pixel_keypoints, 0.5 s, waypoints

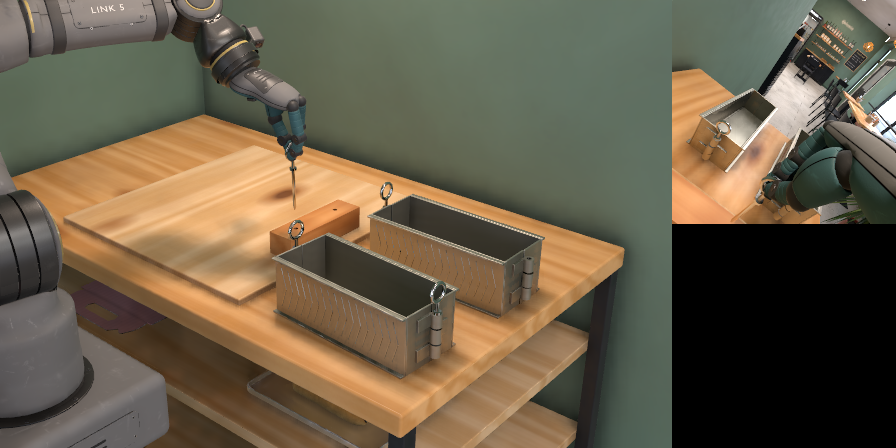R -53 -96 1234, 23 87 44, 72 16 -67, 0, tips 12 32 105, 17 39 105, 3 41 105. Base. Camera 600, 0 -90 -43

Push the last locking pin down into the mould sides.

R478235472494370474506372473t501507498i500496499m500499499 B500500500
